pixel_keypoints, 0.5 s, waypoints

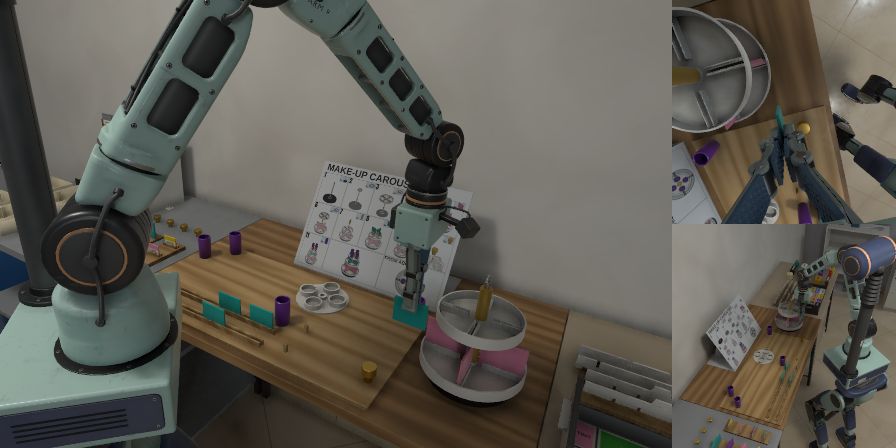R 132 131 818, -5 91 40, -51 32 -80, 3. Base. Camera 639, 5 -91 -40

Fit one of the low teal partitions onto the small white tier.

R674515453661609453659616458
